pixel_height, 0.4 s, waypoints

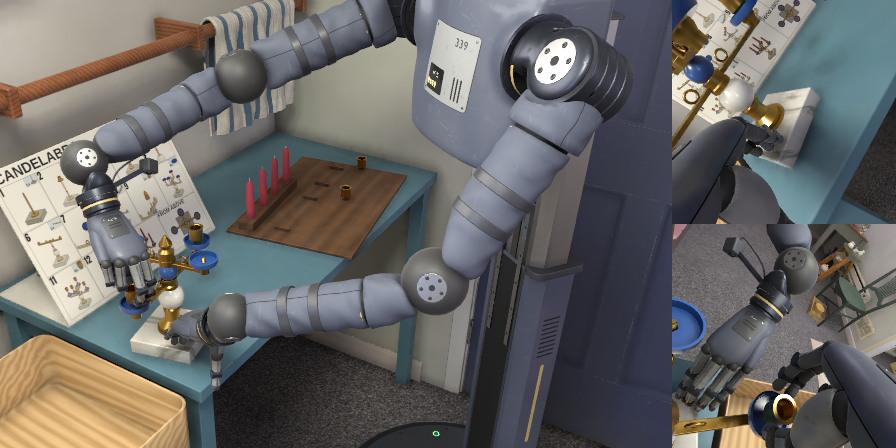R -312 699 998, 0 100 0, 63 0 -78, 33, tips 15 23 124, 24 71 126, 6 71 126, -10 40 66, -22 39 60. L -212 846 1001, -16 98 8, 52 16 -84, 96, tips 15 12 123, 21 -106 124, 4 -107 125, -13 -107 122, -28 -104 102. Base. Camera 882, 1 49 87, 100 -3 0

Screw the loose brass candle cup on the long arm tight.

R133289183500499500491t500505500i499494500m500494500l500500500 L198357040500503500499t500500500i500501500m500501501 B500500500
